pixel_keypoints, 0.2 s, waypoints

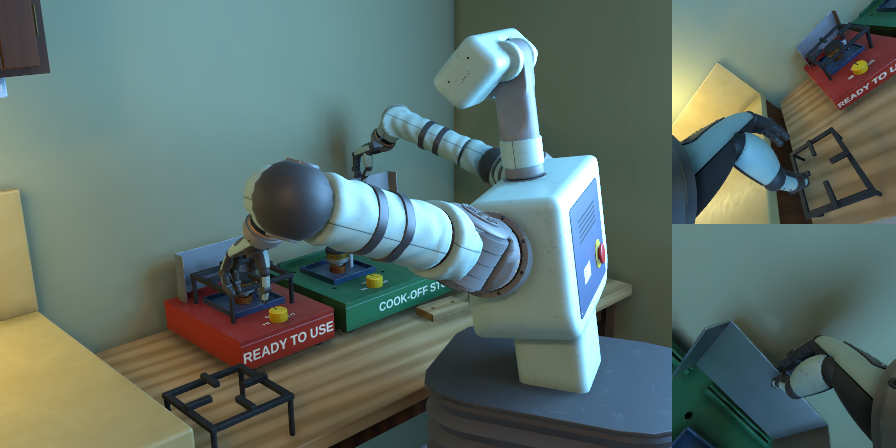R 69 -116 2032, -4 93 36, -67 -29 68, 0, tips 13 36 103, 20 45 105, 5 44 105. L -142 112 1273, 4 96 28, 80 14 -58, 50, tips 13 -8 104, 20 -71 105, 6 -71 106. Base. Camera 724, -4 -96 -28

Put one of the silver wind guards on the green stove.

R535388523535454523529451523t505538471i494476486m498478484 L407496500428607501398596498t500500500i500500500m500500500 B500500500
